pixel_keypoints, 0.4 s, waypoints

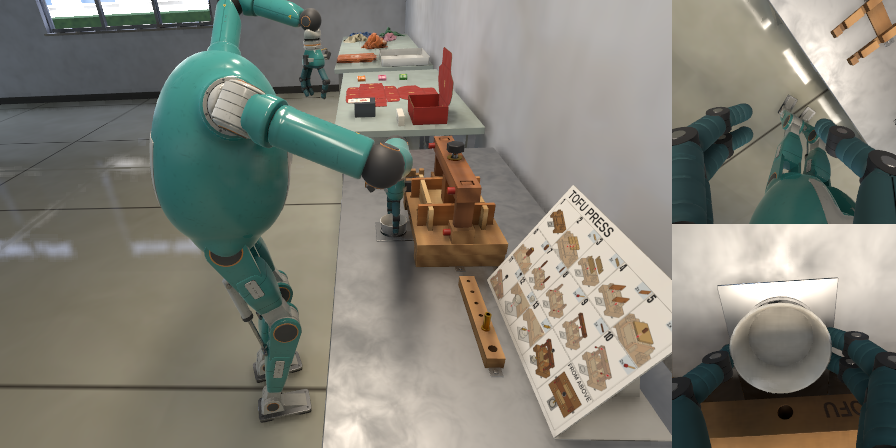R 178 -8 1264, 6 85 52, 6 -52 85, 70, tips 0 -47 145, 12 41 146, -12 39 146. L -71 -468 1488, 5 86 51, 71 33 -62, 56, tips 0 37 146, 12 -36 147, -12 -36 146. Base. Camera 1418, -5 -86 -51

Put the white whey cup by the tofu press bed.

R559443500558506503557485497t500499500i500501500m500500500 L477250500488306498471302502t500501500i500500500m500500500
